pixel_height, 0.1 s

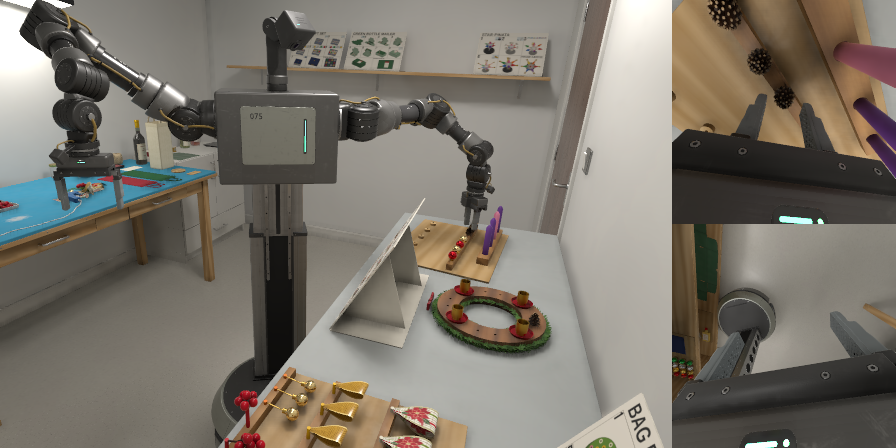R -573 331 974, 0 100 0, -99 0 -16, 110. L 549 567 1569, 0 100 0, 28 0 -96, 43. Base. Camera 645, 1 35 94, 100 -3 0

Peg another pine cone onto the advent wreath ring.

R092203314 L469227059 B500500500
